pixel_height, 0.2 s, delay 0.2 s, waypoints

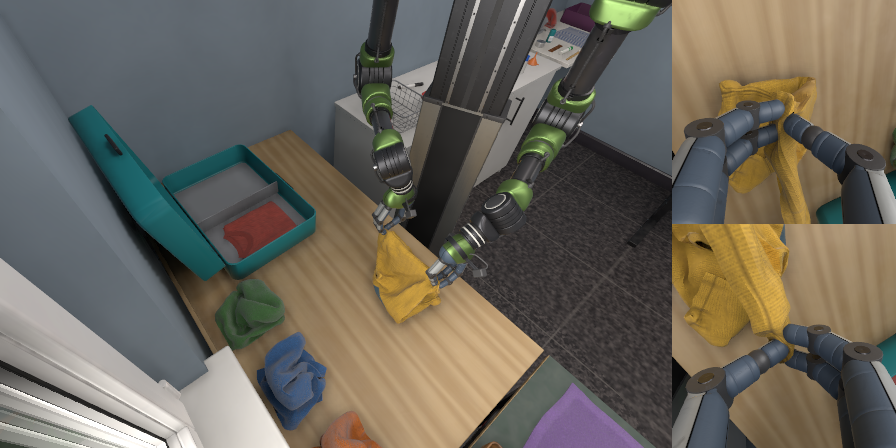R 167 776 634, -23 96 -18, -90 -28 -32, 0, tips 0 -5 141, 12 8 144, -12 6 144. L 287 776 461, -23 96 -18, -89 -28 -35, 0, tips 0 8 142, 12 -8 144, -12 -9 145. Base. Camera 942, 3 77 64, 100 -3 0

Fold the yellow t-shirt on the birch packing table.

R372221227492500510500t500523485i500480490m500483491 L432277226488495518500t500475484i500520489m500521489 B500500500
